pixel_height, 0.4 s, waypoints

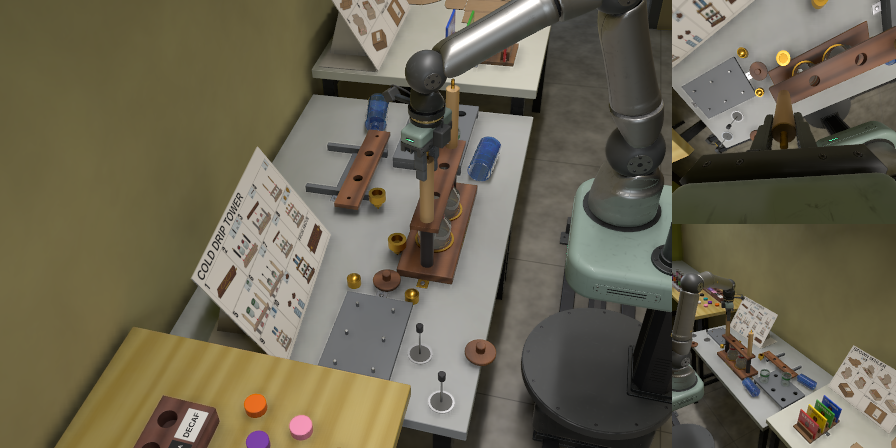R 104 925 1163, 0 100 0, 62 0 79, 29. Camera 1217, -6 67 74, 100 8 0

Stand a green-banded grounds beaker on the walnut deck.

R425168293500599500471
